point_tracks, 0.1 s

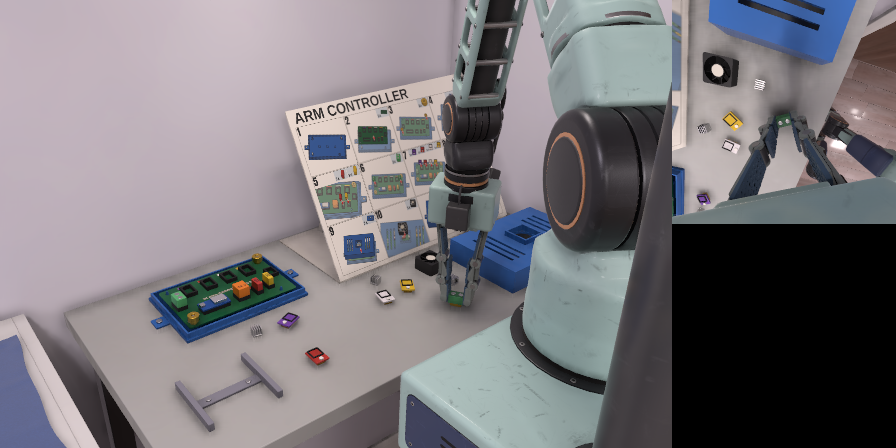R 191 102 1049, 2 89 46, 93 16 -34, 23. Base. Camera 598, -1 -89 -45
0: (461.9, 219.6, 0.994)
1: (443.1, 284.9, 1.057)
2: (469.9, 290.1, 1.042)
base: (0.000, 0.000, 0.000)

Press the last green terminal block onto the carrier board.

0: (455.3, 202.1, 0.984)
1: (443.8, 270.3, 1.043)
2: (456.4, 272.8, 1.036)
